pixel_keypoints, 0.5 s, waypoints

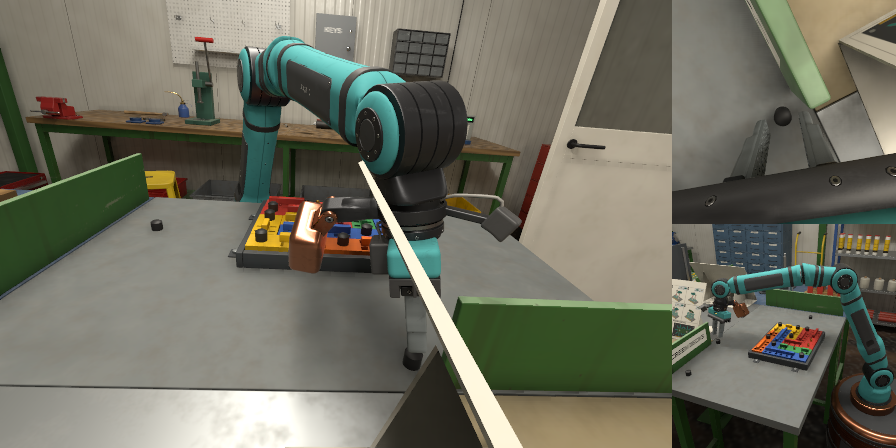R 94 122 366, 11 95 29, -21 30 -93, 33. Camera 303, 7 -92 -39

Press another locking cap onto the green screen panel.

R571555543
